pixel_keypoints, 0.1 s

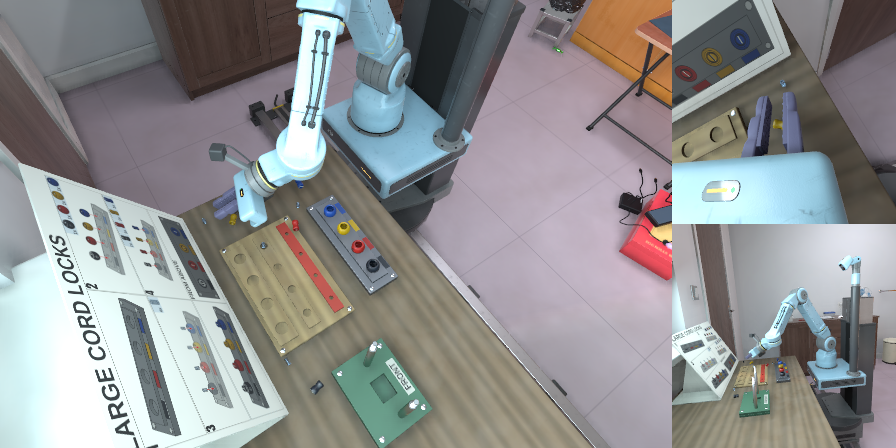R -221 -36 784, -83 46 32, -26 -82 52, 14. Base. Camera 695, 4 -53 -85

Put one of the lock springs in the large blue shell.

R431425502383483502382462502
